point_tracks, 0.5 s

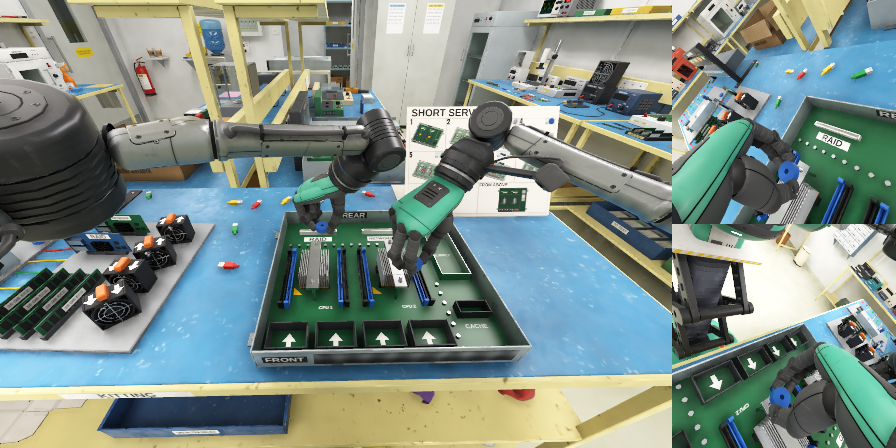R 131 63 417, 1 80 60, -87 30 -39, 17, tips 15 29 124, 24 59 126, 6 62 125, -10 43 56, -22 42 51. L -27 2 503, -2 79 61, 86 32 -39, 18, tips 15 -30 124, 24 -63 125, 7 -62 125, -10 -43 56, -22 -42 51. Base. Camera 433, 0 -79 -61
0: (430.2, 198.8, 0.345)
1: (422.4, 256.8, 0.424)
2: (405.7, 264.9, 0.410)
3: (0.015, 0.029, 0.124)
4: (0.024, 0.059, 0.126)
5: (0.006, 0.062, 0.125)
6: (-0.010, 0.043, 0.056)
7: (-0.022, 0.042, 0.051)
10: (320.2, 168.9, 0.430)
11: (329.5, 227.4, 0.496)
12: (313.4, 221.1, 0.511)
13: (0.015, -0.030, 0.124)
14: (0.024, -0.063, 0.125)
15: (0.007, -0.062, 0.125)
16: (-0.010, -0.043, 0.056)
17: (-0.022, -0.042, 0.051)
base: (0.000, 0.000, 0.000)

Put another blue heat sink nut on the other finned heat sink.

0: (413.2, 211.4, 0.372)
1: (406.5, 266.5, 0.446)
2: (397.0, 271.5, 0.437)
3: (0.018, 0.049, 0.117)
4: (0.022, 0.048, 0.122)
5: (0.006, 0.054, 0.122)
10: (312.0, 179.8, 0.451)
11: (319.0, 233.3, 0.520)
12: (309.6, 229.7, 0.529)
13: (0.017, -0.047, 0.119)
14: (0.022, -0.054, 0.122)
15: (0.006, -0.055, 0.123)
